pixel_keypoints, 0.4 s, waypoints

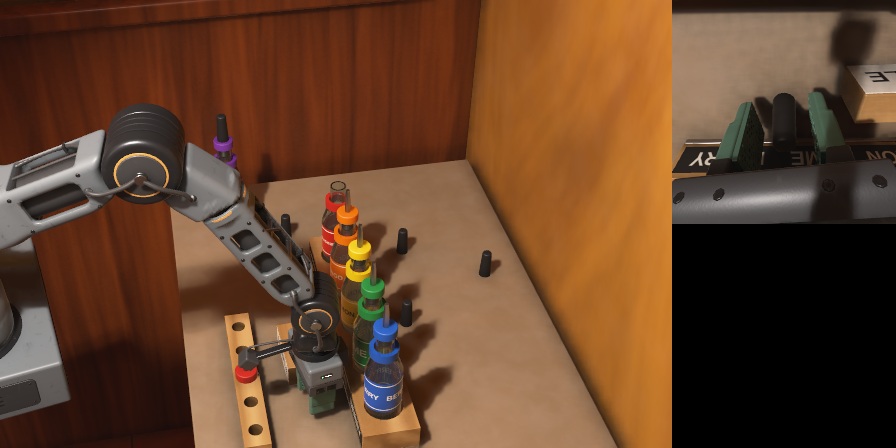R -31 259 1507, 0 78 63, -36 -59 72, 42. Base. Camera 1178, 0 -78 -63

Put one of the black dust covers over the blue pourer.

R478672502484769506474736499
